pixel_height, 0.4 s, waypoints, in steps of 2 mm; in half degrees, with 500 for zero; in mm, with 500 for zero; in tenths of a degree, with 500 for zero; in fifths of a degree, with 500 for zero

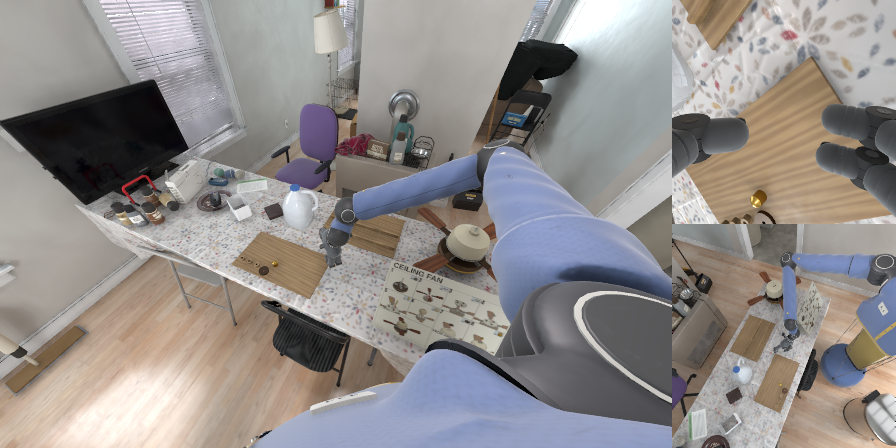R -42 809 624, -18 87 45, 35 49 -80, 48, tips 0 -36 159, 15 35 160, -15 34 160. Base. Head -23 46. Camera 1698, 0 72 69, 100 0 0

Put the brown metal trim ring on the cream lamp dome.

R294255428485507507501t500500501i500501500m500500500 B500500500 E501500
